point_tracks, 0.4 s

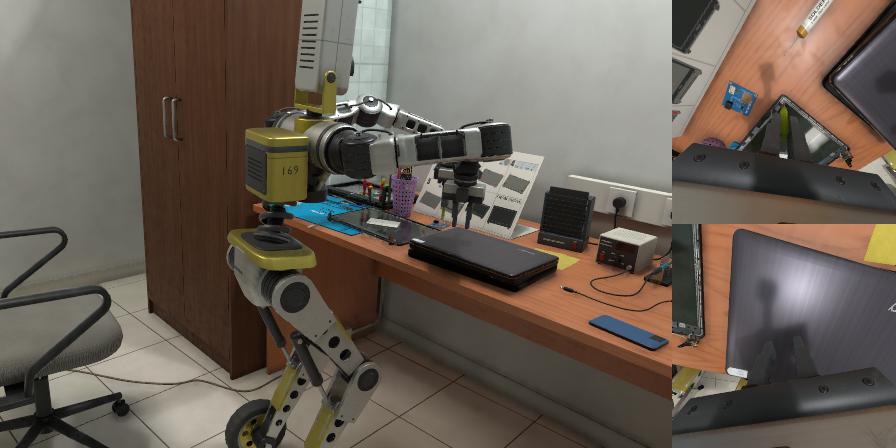R 364 -1 1659, -2 94 34, 93 15 -34, 26. L 360 -71 1880, -6 95 30, -36 26 -90, 10. Base. Camera 1320, 4 -96 -29
0: (464.1, 182.8, 1.618)
1: (452.1, 221.3, 1.667)
2: (467.9, 223.7, 1.651)
10: (448.3, 165.9, 1.843)
11: (443.0, 202.6, 1.866)
12: (444.7, 200.5, 1.893)
base: (0.000, 0.000, 0.000)

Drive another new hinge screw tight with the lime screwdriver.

0: (464.2, 182.9, 1.618)
1: (452.1, 221.4, 1.667)
2: (468.0, 223.8, 1.651)
10: (448.0, 166.9, 1.843)
11: (440.9, 202.6, 1.876)
12: (446.1, 202.3, 1.884)
